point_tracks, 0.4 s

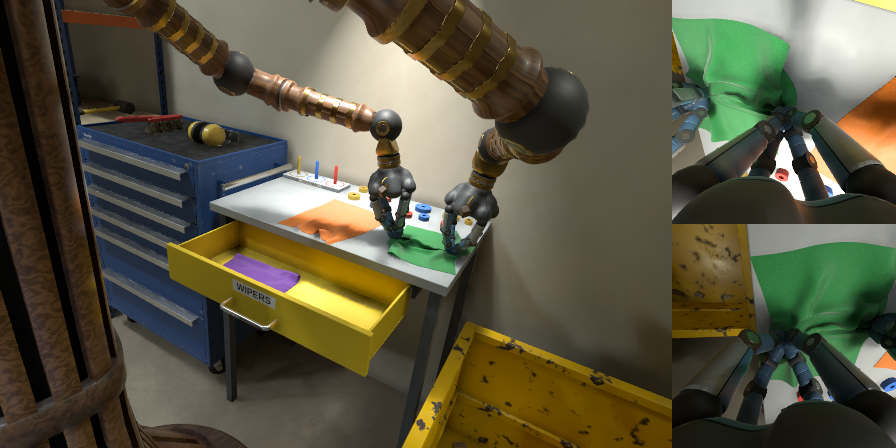R 309 61 1049, -21 86 47, -27 -51 82, 0, tips 0 -10 179, 8 0 180, -1 10 180, -13 3 178. L 163 17 1097, 14 93 34, -87 28 -40, 1, tips 0 10 182, 7 -1 182, -1 -11 184, -9 0 183. Base. Camera 1342, 8 -91 -41
0: (469.7, 205.9, 0.993)
1: (454.8, 248.3, 1.041)
2: (450.8, 244.0, 1.058)
3: (0.000, -0.010, 0.179)
4: (0.008, 0.000, 0.180)
5: (-0.001, 0.010, 0.180)
6: (-0.013, 0.003, 0.178)
10: (390.4, 187.3, 1.056)
11: (391.2, 230.3, 1.093)
12: (397.4, 228.2, 1.101)
13: (0.000, 0.010, 0.182)
14: (0.007, -0.001, 0.182)
15: (-0.001, -0.011, 0.184)
16: (-0.009, 0.000, 0.183)
base: (0.000, 0.000, 0.000)

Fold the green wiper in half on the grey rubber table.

0: (469.7, 206.9, 0.994)
1: (454.8, 249.2, 1.042)
2: (450.9, 244.9, 1.058)
3: (0.000, 0.017, 0.161)
4: (-0.030, 0.000, 0.149)
5: (0.000, -0.029, 0.149)
6: (0.021, 0.000, 0.153)
10: (393.2, 184.8, 1.048)
11: (383.4, 231.1, 1.074)
12: (407.8, 223.3, 1.107)
13: (0.000, 0.043, 0.179)
14: (0.044, 0.000, 0.180)
15: (0.000, -0.042, 0.181)
16: (-0.042, 0.000, 0.181)
